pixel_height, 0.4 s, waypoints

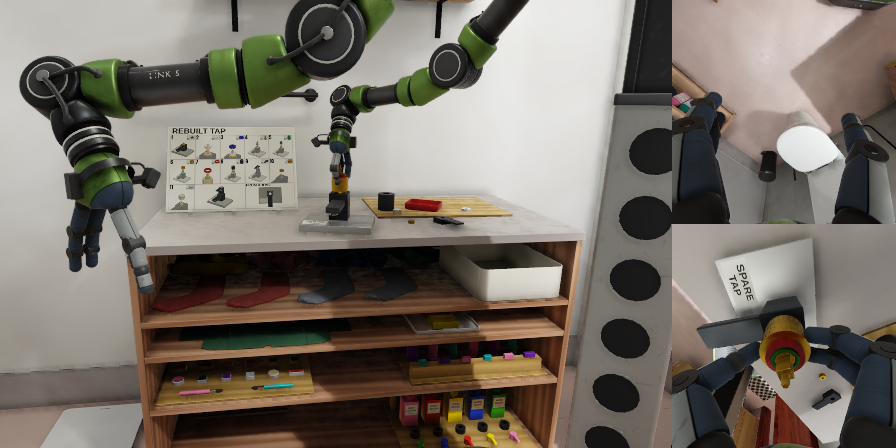R 13 218 1346, 0 100 1, 25 -1 97, 39, tips 0 -28 128, 12 27 130, -12 27 130. L -293 215 595, 0 100 0, 81 0 -58, 126, tips 0 75 145, 12 -74 147, -12 -74 147. Base. Camera 344, 0 24 97, 100 -1 0

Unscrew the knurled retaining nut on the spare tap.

R339182126499480500506t500496500i500503500m500503500 L111269129 B500500500
